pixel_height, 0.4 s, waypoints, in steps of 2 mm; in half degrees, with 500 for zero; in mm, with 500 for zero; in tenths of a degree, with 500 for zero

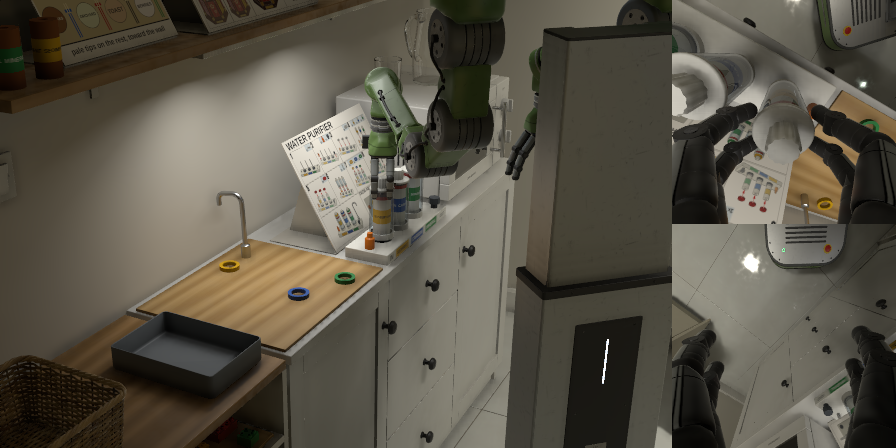R 474 717 2096, 0 100 0, -96 0 -27, 126, tips 18 -74 147, 18 74 147, -18 74 147, -18 -74 147. L 107 788 2162, 0 100 0, -4 0 -100, 51, tips 18 33 146, 18 -34 146, -18 -33 146, -18 33 146. Base. Camera 1749, 0 38 93, 100 1 0

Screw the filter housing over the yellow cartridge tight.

R541168516 L381188480500497500481t500496500i500505500m500504500r500495500 B500500500
